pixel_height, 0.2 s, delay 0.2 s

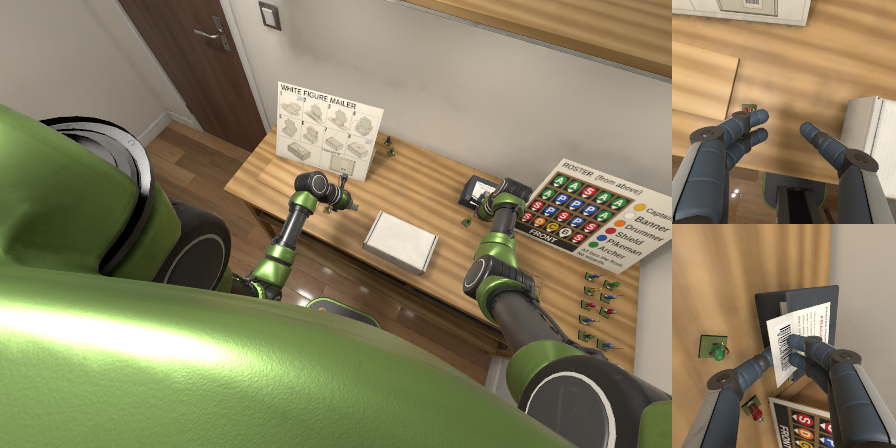R 554 865 449, 31 77 56, 37 -64 67, 6, tips 0 -11 146, 12 12 147, -12 12 147. L 23 830 429, 13 94 32, 93 0 -36, 34, tips 0 26 146, 12 -25 147, -12 -25 147. Base. Head 22 67. Camera 948, 0 92 39, 100 0 0

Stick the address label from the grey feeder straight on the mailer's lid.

R480204084500500500494t500517491i500485494m500485494 L342203118500500500501t500500500i500500500m500500500
